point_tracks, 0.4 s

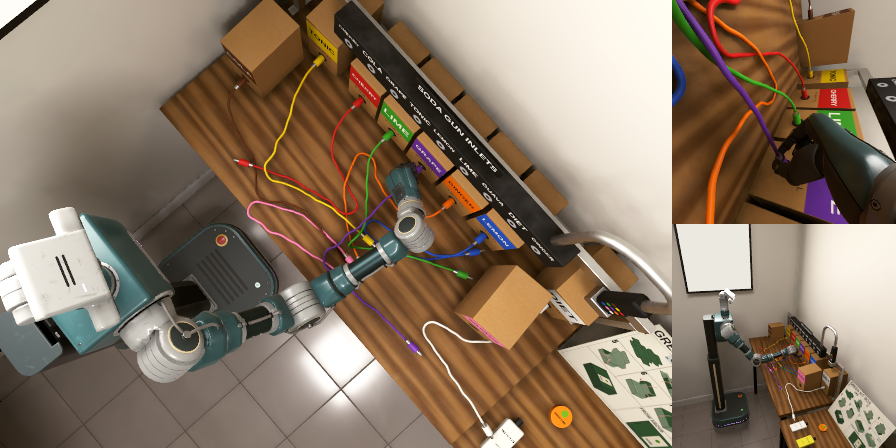R 193 -124 1300, 49 -39 78, -67 -74 5, 1, tips 16 34 124, 16 58 126, 6 43 74, -10 40 66, -21 39 59. Base. Camera 1338, 1 -9 -100
0: (391.1, 190.6, 1.206)
1: (412.5, 177.9, 1.299)
2: (406.9, 171.8, 1.301)
3: (0.016, 0.034, 0.124)
4: (0.016, 0.058, 0.126)
5: (0.006, 0.043, 0.074)
6: (-0.010, 0.040, 0.066)
7: (-0.021, 0.039, 0.059)
base: (0.000, 0.000, 0.000)

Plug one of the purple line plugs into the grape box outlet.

0: (397.1, 186.3, 1.203)
1: (418.2, 173.6, 1.296)
2: (412.9, 167.9, 1.297)
3: (0.016, 0.039, 0.122)
4: (0.017, 0.050, 0.123)
5: (0.006, 0.043, 0.072)
6: (-0.010, 0.040, 0.064)
